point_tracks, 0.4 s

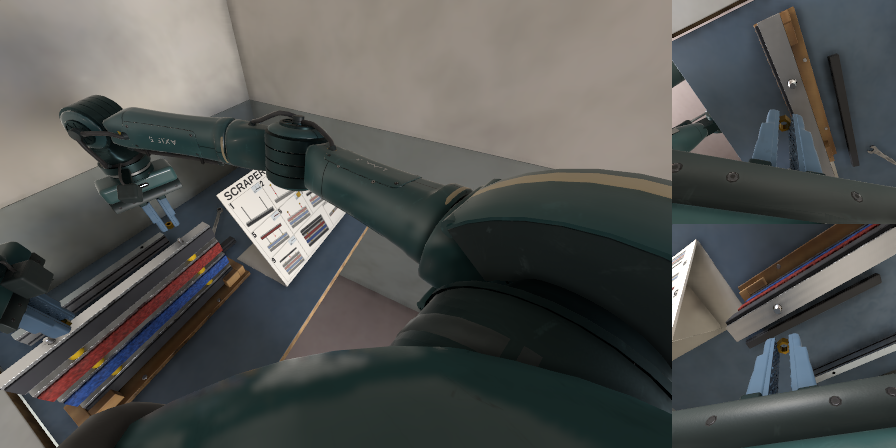R -351 -4 509, 0 70 71, -72 50 -49, 12. L -410 146 361, 1 70 72, -45 -64 63, 12. Base. Camera 605, 0 -70 -71
0: (132.9, 172.4, 0.423)
1: (174.6, 217.5, 0.517)
2: (158.3, 225.1, 0.501)
10: (-30.7, 278.3, 0.275)
11: (60.4, 312.4, 0.371)
12: (54.6, 331.7, 0.351)
base: (0.000, 0.000, 0.000)

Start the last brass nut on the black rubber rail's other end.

0: (136.0, 177.9, 0.410)
1: (177.5, 223.4, 0.503)
2: (162.3, 230.7, 0.489)
10: (-57.5, 289.3, 0.270)
11: (41.8, 321.2, 0.366)
12: (35.8, 339.1, 0.348)
